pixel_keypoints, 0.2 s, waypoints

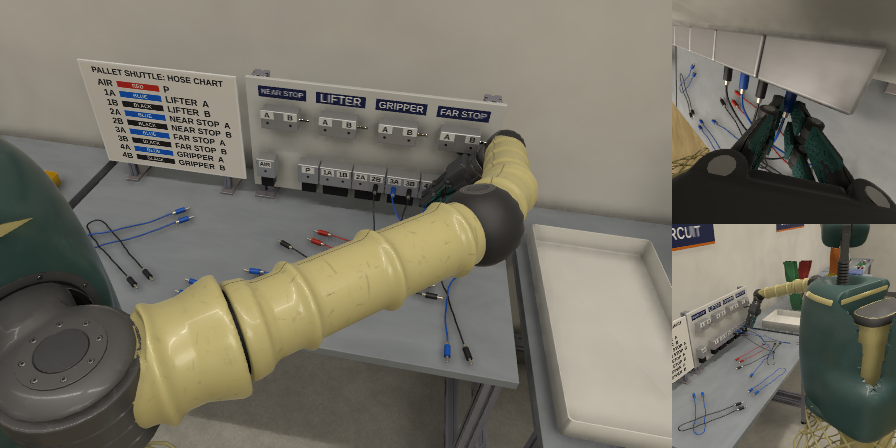R 243 -63 1248, -61 46 65, 76 58 30, 13. Base. Camera 1665, 3 -76 -65

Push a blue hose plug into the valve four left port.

R629426499590459501596466498
